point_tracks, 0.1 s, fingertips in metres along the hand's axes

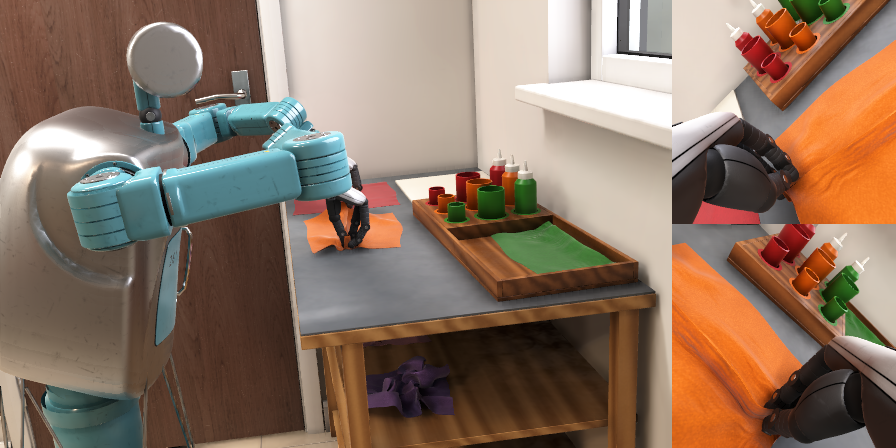R 26 31 1418, 7 96 28, 99 -9 5, 0, tips 15 40 126, 22 50 126, 6 50 125. L 13 -47 1612, 8 96 28, -99 9 -5, 0, tips 16 -61 116, 22 -63 124, 4 -56 122. Base. Camera 442, -9 -96 -28
0: (343.9, 178.9, 1.385)
1: (343.0, 239.6, 1.417)
2: (353.3, 238.7, 1.418)
3 thumb: (0.015, 0.040, 0.126)
4 index: (0.022, 0.050, 0.126)
5 middle: (0.006, 0.050, 0.125)
10: (336.8, 148.0, 1.579)
11: (336.5, 202.0, 1.612)
12: (345.5, 201.1, 1.613)
13 thumb: (0.016, -0.061, 0.116)
14 index: (0.022, -0.063, 0.124)
15 middle: (0.004, -0.056, 0.122)
base: (0.000, 0.000, 0.000)

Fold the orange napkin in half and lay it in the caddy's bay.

0: (344.0, 179.3, 1.385)
1: (343.1, 239.9, 1.418)
2: (353.3, 239.0, 1.419)
3 thumb: (0.019, 0.077, 0.107)
4 index: (0.018, 0.026, 0.113)
5 middle: (0.005, 0.040, 0.119)
10: (336.9, 148.4, 1.579)
11: (336.5, 202.4, 1.612)
12: (345.5, 201.6, 1.613)
13 thumb: (0.019, -0.072, 0.110)
14 index: (0.020, -0.046, 0.118)
15 middle: (0.005, -0.053, 0.120)
